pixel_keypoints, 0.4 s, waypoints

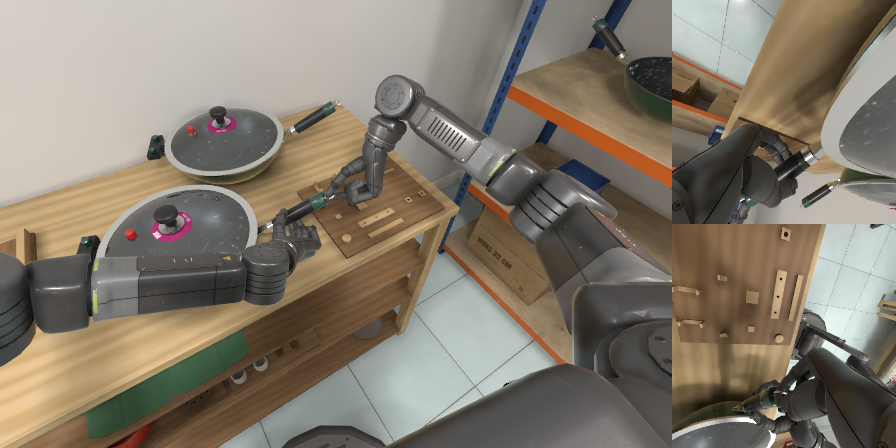R -7 -60 674, -87 44 22, 49 74 45, 0, tips 14 40 124, 17 52 125, 6 44 68, -10 40 59, -21 40 53. L -97 -9 693, -13 -75 65, -46 -54 -71, 24, tips 15 -27 124, 24 -66 125, 7 -65 125, -10 -43 55, -22 -42 51. Base. Head -22 50. Camera 632, 0 -64 -77

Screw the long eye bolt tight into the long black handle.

R549413501491444496500465507t501485500i499518500m500500505r500500506l500499505 L457563499449486507457497492t501485496i499506499m499511496r500501500l500500500 B500500500
